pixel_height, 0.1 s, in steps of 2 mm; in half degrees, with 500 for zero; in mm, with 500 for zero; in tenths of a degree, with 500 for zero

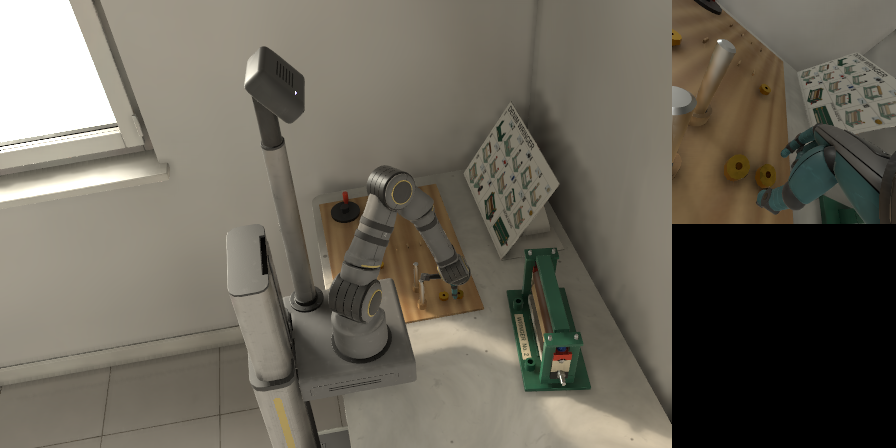R 170 1493 1325, -1 100 0, 38 1 93, 33, tips 13 8 105, 13 70 105, 5 37 63. Base. Camera 2283, -8 67 73, 99 12 0

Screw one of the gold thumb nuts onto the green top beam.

R458290387501501500494t500504500i500495500m500500500
